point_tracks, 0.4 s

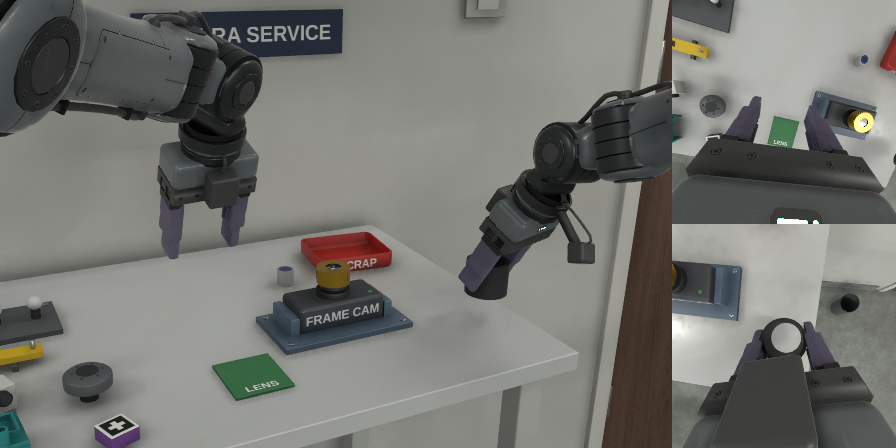R 197 62 1048, -36 69 63, 73 -22 65, 55. L -155 15 913, -19 77 61, 85 -18 49, 62. Base. Camera 1270, 2 -94 -33
0: (532.2, 206.0, 0.972)
1: (467.7, 277.8, 1.023)
2: (502.0, 263.2, 1.072)
10: (209.4, 149.8, 0.840)
11: (232.6, 229.9, 0.933)
12: (165.5, 243.5, 0.893)
base: (0.000, 0.000, 0.000)

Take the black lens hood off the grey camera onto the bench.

0: (528.9, 235.1, 0.985)
1: (467.8, 303.6, 1.039)
2: (497.3, 290.1, 1.081)
10: (254.1, 143.8, 0.880)
11: (280.7, 236.8, 0.949)
12: (211.0, 232.5, 0.937)
